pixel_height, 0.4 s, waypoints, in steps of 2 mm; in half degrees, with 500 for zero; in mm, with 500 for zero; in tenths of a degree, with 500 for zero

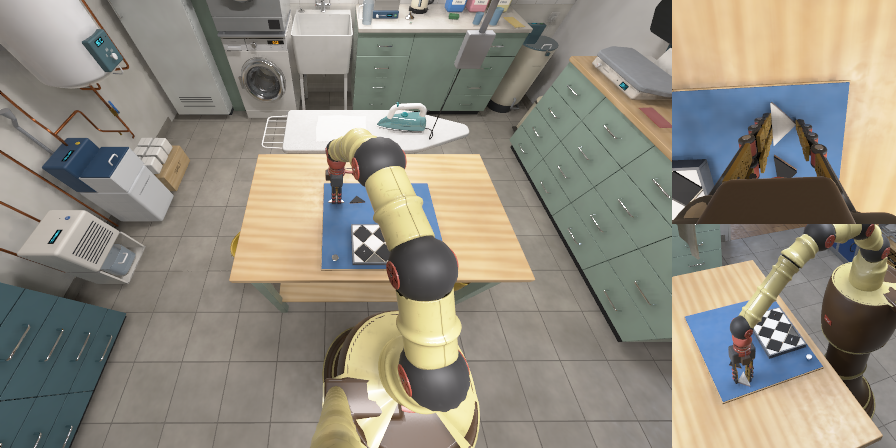R 5 889 681, 0 100 -1, 1 1 100, 38. Base. Camera 1808, 0 86 51, 100 0 0

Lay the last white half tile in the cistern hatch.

R339195481501500500495 B500500500
